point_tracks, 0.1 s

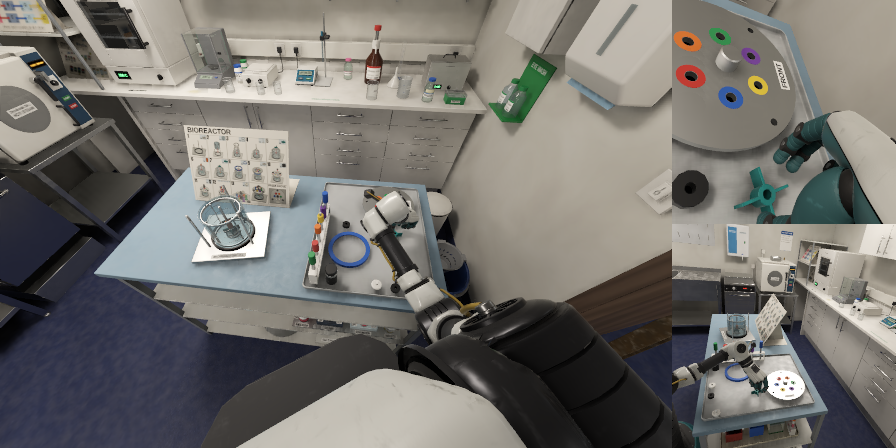R 223 17 820, 0 65 76, 72 -53 45, 45, tips 15 17 125, 23 77 126, 6 77 126, -10 41 66, -21 39 59. Base. Head -25 50. Camera 688, 0 -64 -77
0: (403.4, 204.3, 0.729)
1: (390.4, 232.5, 0.805)
2: (401.0, 222.9, 0.835)
3: (0.015, 0.017, 0.125)
4: (0.023, 0.077, 0.126)
5: (0.006, 0.077, 0.126)
6: (-0.010, 0.041, 0.066)
7: (-0.021, 0.039, 0.059)
base: (0.000, 0.000, 0.000)
head: (-0.437, 0.871)

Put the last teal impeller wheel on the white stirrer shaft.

0: (402.5, 207.1, 0.738)
1: (389.8, 234.7, 0.815)
2: (400.1, 225.0, 0.845)
head: (-0.435, 0.872)
